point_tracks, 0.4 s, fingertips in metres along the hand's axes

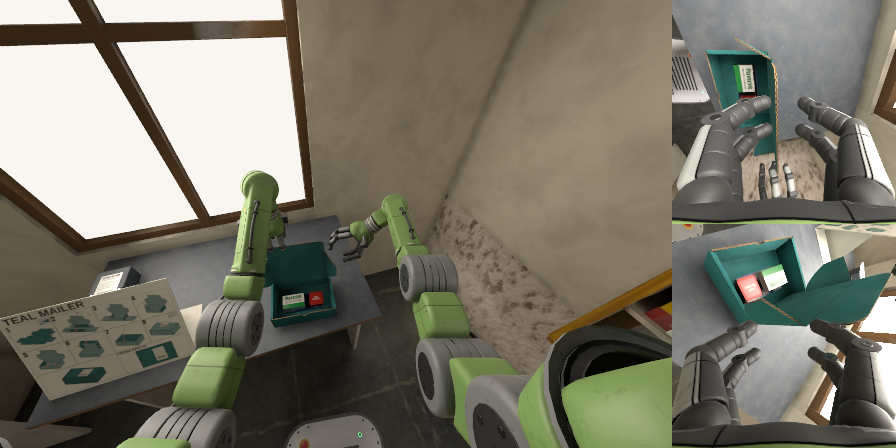R 11 98 831, -71 58 40, -71 -62 -34, 59, tips 19 -37 147, 18 37 146, -18 37 147, -18 -37 147. L -194 57 750, -3 57 82, -17 -81 56, 29, tips 18 22 147, 18 -22 147, -18 -22 147, -18 22 146. Base. Camera 884, 0 -71 -71
0: (362.5, 230.9, 0.783)
1: (345.3, 255.4, 0.844)
2: (330.5, 243.0, 0.818)
3 thumb: (0.019, -0.037, 0.147)
4 index: (0.018, 0.037, 0.146)
5 middle: (-0.018, 0.037, 0.147)
6 ring: (-0.018, -0.037, 0.147)
10: (269.6, 218.9, 0.652)
11: (276.8, 233.9, 0.764)
12: (277.2, 246.3, 0.737)
13 thumb: (0.018, 0.022, 0.147)
14 index: (0.018, -0.022, 0.147)
15 middle: (-0.018, -0.022, 0.147)
16 ring: (-0.018, 0.022, 0.146)
base: (0.000, 0.000, 0.000)

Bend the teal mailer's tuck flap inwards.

0: (362.5, 231.1, 0.785)
1: (345.4, 255.6, 0.846)
2: (330.5, 243.2, 0.820)
5 middle: (-0.018, 0.037, 0.146)
10: (269.6, 218.7, 0.654)
11: (276.7, 233.7, 0.766)
12: (277.1, 246.2, 0.738)
13 thumb: (0.018, 0.023, 0.146)
14 index: (0.018, -0.023, 0.146)
